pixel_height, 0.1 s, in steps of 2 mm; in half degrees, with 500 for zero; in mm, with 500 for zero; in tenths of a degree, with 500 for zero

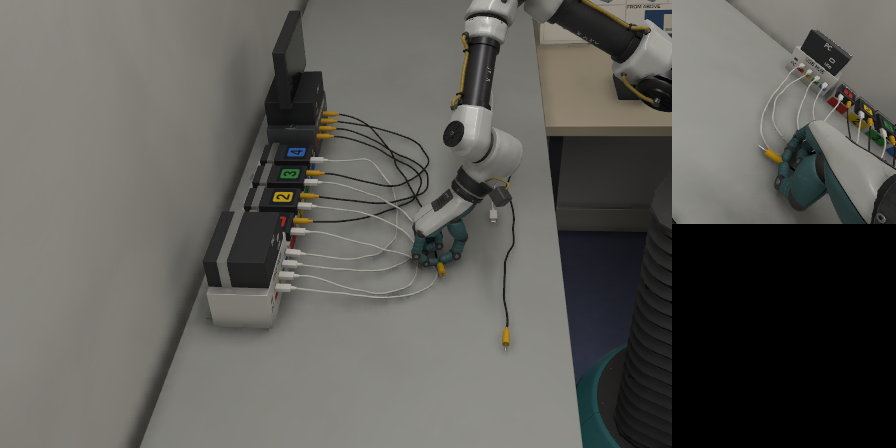R 101 967 1100, 2 99 -14, -99 0 -12, 0, tips 18 40 106, 19 54 108, 6 44 64, -10 43 57, -22 41 52. Base. Camera 1815, -5 62 79, 100 8 0

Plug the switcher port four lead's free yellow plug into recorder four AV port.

R438260429500500500501t502517489i503483488m500500502r500500500l500500501 B500500500
